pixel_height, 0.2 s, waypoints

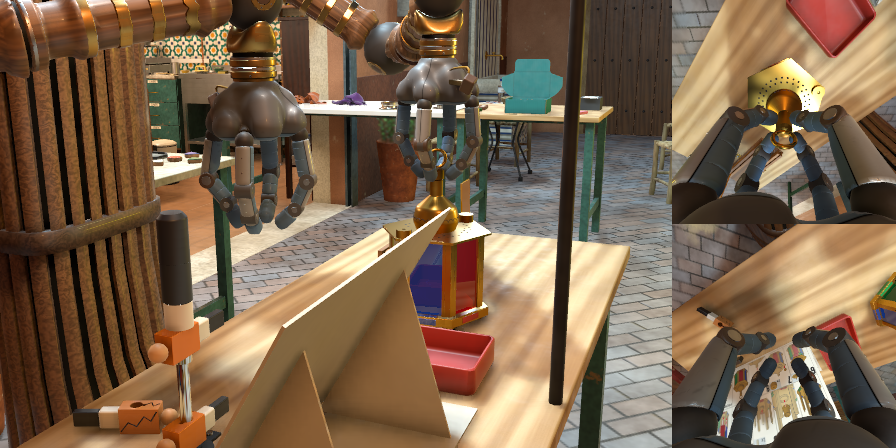R -107 236 993, 0 100 0, 99 0 -16, 40, tips 0 -30 179, 30 0 179, 0 30 179, -30 0 179. L 162 219 1239, 0 100 0, -46 0 -89, 31, tips 0 25 179, 26 0 179, 0 -25 179, -25 0 179. Base. Camera 474, 0 24 97, 100 2 0

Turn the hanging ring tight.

R259214238500500500501t500500500i500500500m500500500r501500500 L435167255500500500491t500495500i494500500m500505500r505500500 B500500500
